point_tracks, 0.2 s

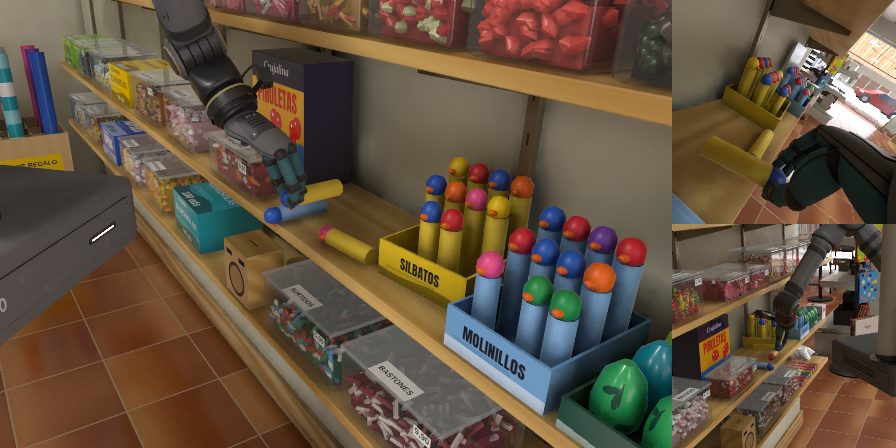R -58 -38 755, 25 84 48, 58 27 -77, 18, tips 13 22 105, 18 51 105, 3 53 105. Camera 1025, 2 -91 -40
0: (260.4, 105.1, 0.698)
1: (281.8, 189.8, 0.770)
2: (297.2, 196.5, 0.741)
3: (0.013, 0.022, 0.105)
4: (0.018, 0.051, 0.105)
5: (0.003, 0.053, 0.105)

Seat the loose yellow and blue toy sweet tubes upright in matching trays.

0: (263.6, 89.5, 0.695)
1: (287.8, 181.8, 0.749)
2: (299.2, 183.0, 0.732)
3: (0.014, 0.035, 0.101)
4: (0.017, 0.041, 0.102)
5: (0.004, 0.049, 0.104)
